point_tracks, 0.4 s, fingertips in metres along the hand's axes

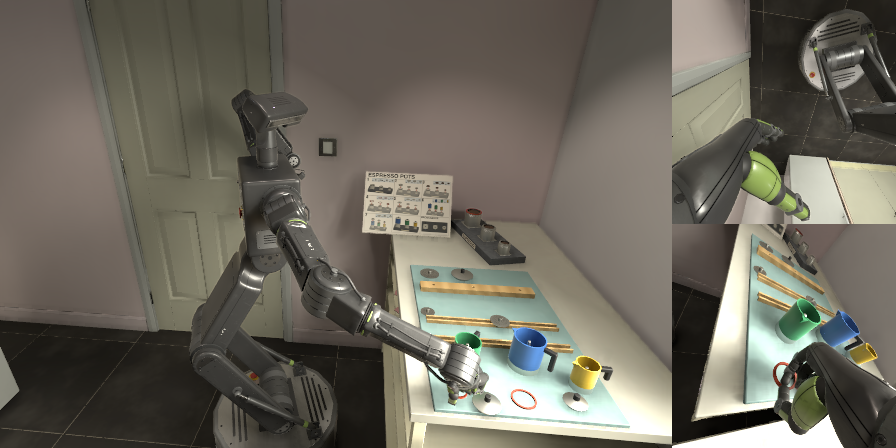R 280 406 916, -2 91 42, 57 -34 75, 0, tips 17 38 106, 19 52 107, 7 44 64, -10 42 57, -22 41 52. L -313 -91 1662, -76 50 -41, -12 -73 -67, 96, tips 15 12 123, 21 -106 124, 4 -106 125, -13 -107 122, -28 -104 102. Base. Camera 785, 2 -91 -42
0: (462.7, 357.6, 0.865)
1: (453.3, 399.5, 0.908)
2: (456.2, 393.8, 0.923)
3 thumb: (0.017, 0.038, 0.106)
4 index: (0.019, 0.052, 0.107)
5 middle: (0.007, 0.044, 0.064)
6 ring: (-0.010, 0.042, 0.057)
7 little: (-0.022, 0.041, 0.052)
10: (284.1, 188.3, 1.711)
11: (257.7, 190.7, 1.623)
12: (264.4, 211.7, 1.701)
13 thumb: (0.015, 0.012, 0.123)
14 index: (0.021, -0.106, 0.124)
15 middle: (0.004, -0.106, 0.125)
16 ring: (-0.013, -0.107, 0.122)
17 little: (-0.028, -0.104, 0.102)
base: (0.000, 0.000, 0.000)

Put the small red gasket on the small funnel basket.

0: (464.5, 352.0, 0.863)
1: (454.9, 394.2, 0.907)
2: (457.9, 388.6, 0.921)
3 thumb: (0.018, 0.040, 0.104)
4 index: (0.020, 0.050, 0.106)
5 middle: (0.007, 0.045, 0.065)
6 ring: (-0.011, 0.043, 0.057)
7 little: (-0.021, 0.041, 0.052)
10: (284.2, 188.3, 1.711)
11: (257.8, 190.7, 1.622)
12: (264.5, 211.7, 1.700)
